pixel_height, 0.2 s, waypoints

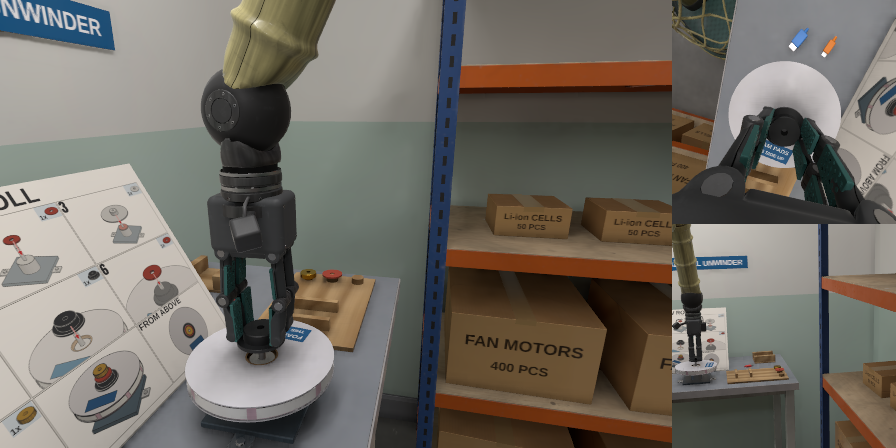R -88 234 412, 0 100 -1, -98 0 19, 37. Base. Camera 347, 0 28 96, 100 0 0

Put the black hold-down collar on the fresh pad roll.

R261322106500500500491 B500500500
